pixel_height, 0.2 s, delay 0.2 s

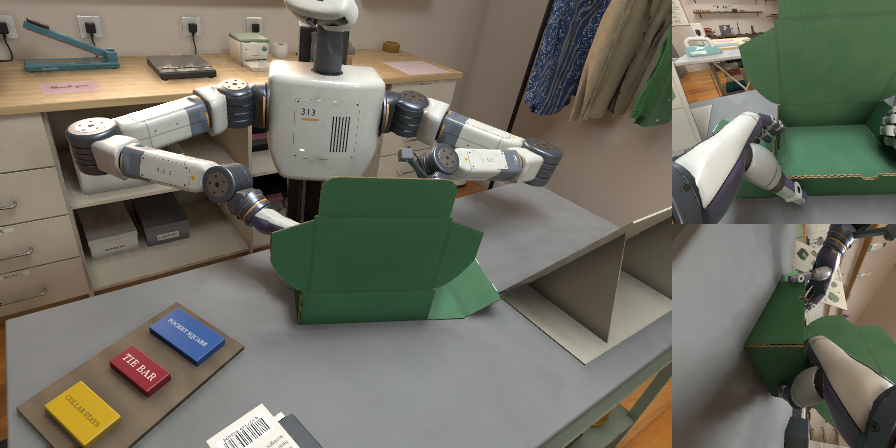R -19 524 610, 20 70 -68, 98 -14 15, 13, tips 8 36 123, 21 64 124, 4 65 124, -12 66 121, -29 70 109. L 189 512 680, -48 81 -33, -43 11 90, 96, tips 15 11 124, 23 -98 125, 2 -105 125, -12 -95 121, -28 -96 107. Base. Camera 562, 5 54 84, 100 -10 0

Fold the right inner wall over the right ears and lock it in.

R296281039499500500497t507501502i500501501m500496501r500495501l501494500 L406262047501500501496t500497501i498501501m502504500r500500500l500500500 B500500500
